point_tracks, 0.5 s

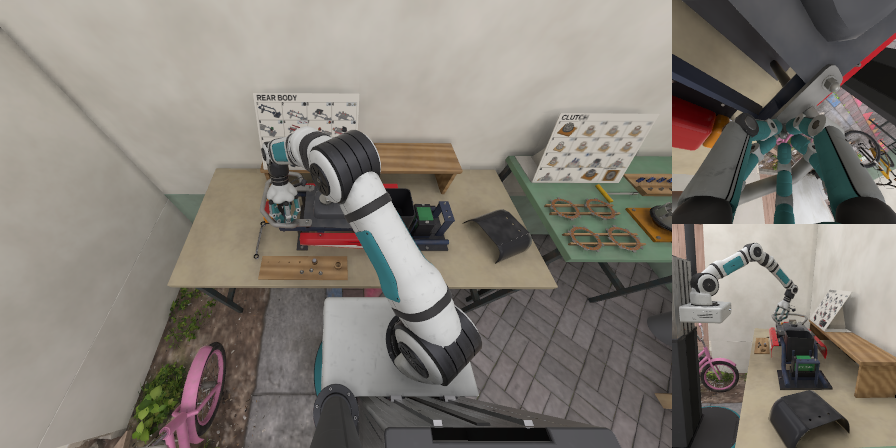R -191 -20 853, 0 82 57, -18 56 -81, 19, tips 0 -18 146, 17 -5 146, 10 13 146, -10 15 147, -17 -6 147. Base. Head 0 57. Camera 906, 0 -54 -84
0: (280.5, 189.1, 0.784)
1: (286.8, 214.9, 0.869)
2: (283.1, 220.5, 0.837)
3: (0.000, -0.018, 0.146)
4: (0.017, -0.005, 0.146)
5: (0.010, 0.013, 0.146)
6: (-0.010, 0.015, 0.147)
7: (-0.017, -0.006, 0.147)
base: (0.000, 0.000, 0.000)
head: (0.001, 0.996)

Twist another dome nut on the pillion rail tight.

0: (280.6, 189.8, 0.787)
1: (284.7, 215.3, 0.872)
2: (285.5, 221.0, 0.840)
5: (0.011, 0.015, 0.147)
